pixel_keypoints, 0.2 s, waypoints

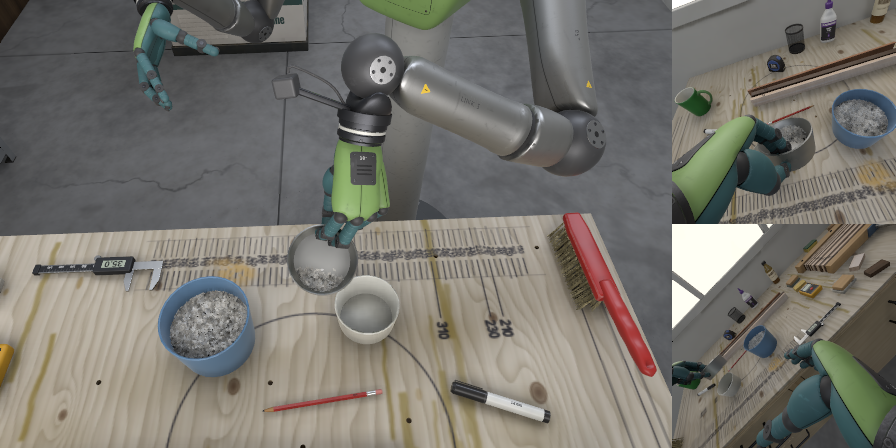R -248 -252 775, 77 64 -2, -63 75 -19, 96, tips 15 -12 123, 21 106 124, 4 106 125, -13 107 122, -28 104 102. L -14 3 644, -32 49 81, -19 -87 45, 0, tips 12 -44 121, 24 -54 123, 7 -58 124, -10 -43 56, -22 -42 51. Camera 696, -3 -59 -81

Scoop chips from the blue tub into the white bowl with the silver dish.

R299208500 L545451503506492510509512515t505475487i496515492m498517491r500501500l501501501
